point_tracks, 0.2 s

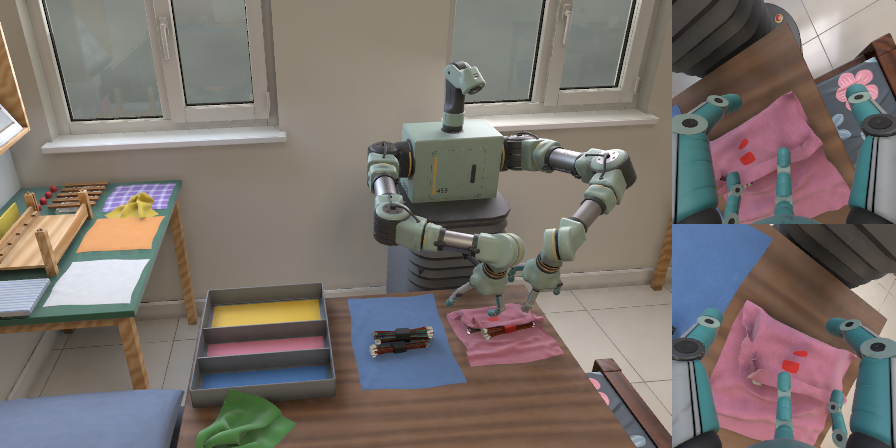R 384 203 1525, -4 60 80, 99 -8 11, 108, tips 0 -81 146, 52 30 147, -39 23 147. L 523 190 1545, -4 59 80, 99 -8 11, 108, tips 0 81 146, 52 -30 147, -39 -22 147. Base. Camera 973, -2 -88 -47
0: (489.9, 275.2, 1.429)
1: (455.2, 300.7, 1.518)
2: (501.0, 296.5, 1.532)
3: (0.000, -0.081, 0.146)
4: (0.052, 0.030, 0.147)
5: (-0.039, 0.023, 0.147)
10: (542.2, 269.7, 1.449)
11: (549.7, 290.8, 1.552)
12: (504.9, 295.1, 1.538)
13: (0.000, 0.081, 0.146)
14: (0.052, -0.030, 0.147)
15: (-0.039, -0.022, 0.147)
base: (0.000, 0.000, 0.000)

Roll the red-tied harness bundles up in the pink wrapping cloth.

0: (490.2, 277.9, 1.432)
1: (455.4, 303.3, 1.521)
2: (501.4, 299.0, 1.535)
3: (0.000, -0.081, 0.147)
10: (541.4, 272.5, 1.451)
11: (549.0, 293.4, 1.555)
12: (504.1, 297.8, 1.540)
15: (-0.039, -0.023, 0.147)
